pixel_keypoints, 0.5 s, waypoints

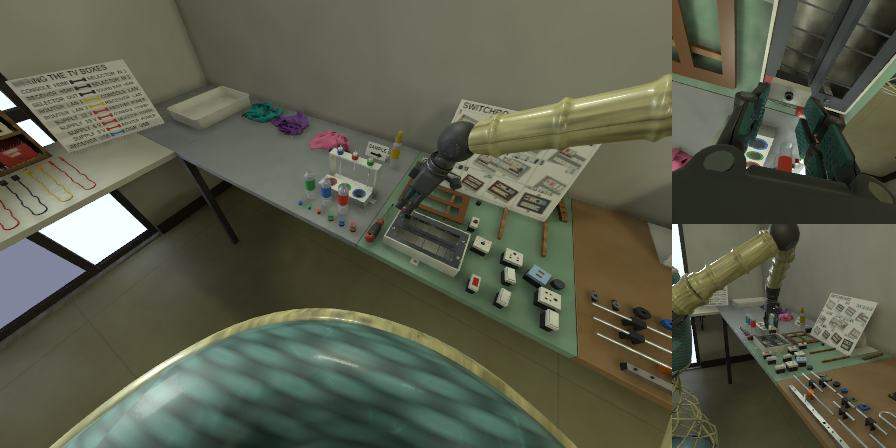R 225 -70 697, -21 49 84, -53 67 -52, 43. Base. Camera 601, 0 -63 -77

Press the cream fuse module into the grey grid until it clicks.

R591428506573459501567475509 B500500500
